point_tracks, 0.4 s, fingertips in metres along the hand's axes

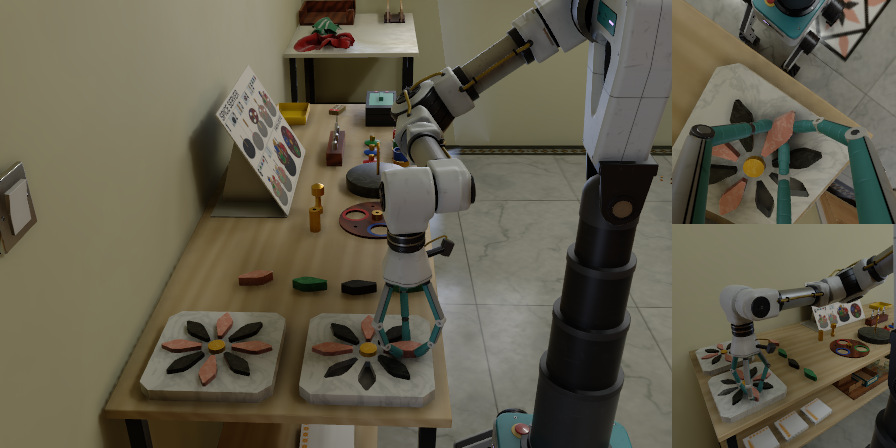R 123 211 1183, 6 88 47, 1 47 -88, 26, tips 0 -23 199, 16 9 199, -15 9 198. Camera 784, -2 -88 -47
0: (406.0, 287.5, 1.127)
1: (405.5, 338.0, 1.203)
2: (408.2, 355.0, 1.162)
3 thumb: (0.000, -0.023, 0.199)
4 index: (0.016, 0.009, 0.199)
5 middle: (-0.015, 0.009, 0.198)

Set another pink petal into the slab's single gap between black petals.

0: (409.4, 289.1, 1.128)
1: (406.7, 342.1, 1.198)
2: (408.6, 353.6, 1.170)
3 thumb: (0.000, -0.003, 0.193)
4 index: (0.004, -0.008, 0.193)
5 middle: (-0.006, -0.005, 0.194)
